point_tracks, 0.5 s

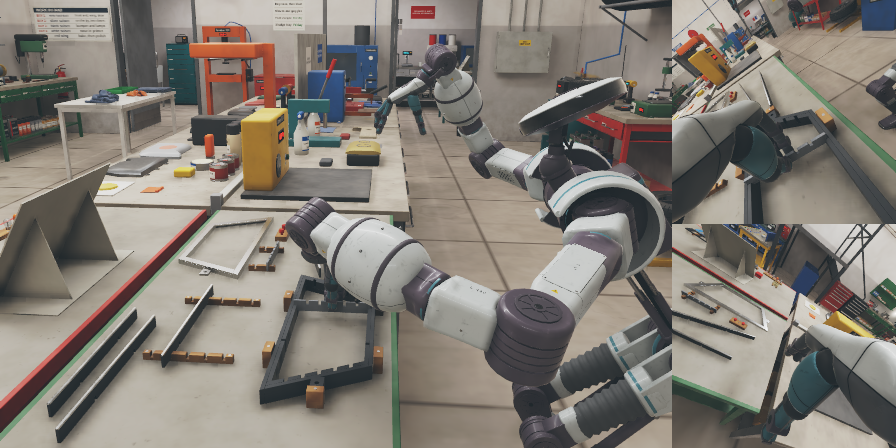R 213 -311 1910, -1 95 31, -99 -6 16, 119, tips 21 -14 152, 30 130 154, 6 130 155. L -7 172 1303, 2 94 34, -10 34 -94, 0, tips 22 -48 153, 34 -68 155, 9 -68 154. Base. Camera 1489, 0 -95 -31
0: (401.3, 91.2, 1.873)
1: (421.2, 129.1, 1.898)
2: (378.7, 127.8, 1.921)
3: (0.021, -0.014, 0.152)
4: (0.030, 0.130, 0.154)
5: (0.006, 0.130, 0.155)
10: (330.8, 250.0, 1.262)
11: (331.4, 301.6, 1.293)
12: (332.4, 297.5, 1.312)
13: (0.022, -0.048, 0.153)
14: (0.034, -0.068, 0.155)
15: (0.009, -0.068, 0.154)
base: (0.000, 0.000, 0.000)

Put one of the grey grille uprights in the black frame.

10: (330.8, 255.3, 1.266)
11: (331.4, 306.6, 1.297)
12: (332.4, 302.4, 1.316)
13: (0.023, -0.059, 0.149)
14: (0.032, -0.060, 0.152)
15: (0.008, -0.062, 0.151)
